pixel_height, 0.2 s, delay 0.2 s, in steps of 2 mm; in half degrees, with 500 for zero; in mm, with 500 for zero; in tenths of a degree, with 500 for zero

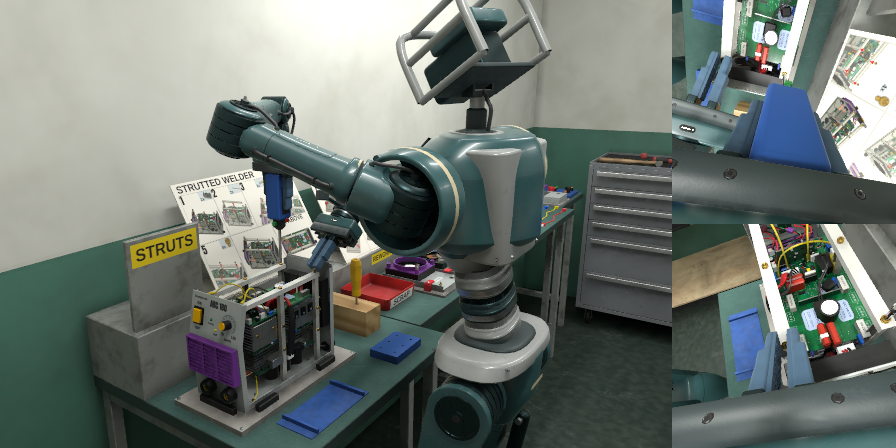R -53 423 1231, -51 65 -57, -75 0 67, 8. L -136 294 1291, 0 100 1, -82 0 57, 42. Base. Camera 1480, 0 26 97, 100 2 0

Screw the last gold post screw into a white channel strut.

R314264527500500500511 L278205589500498500490 B500500500
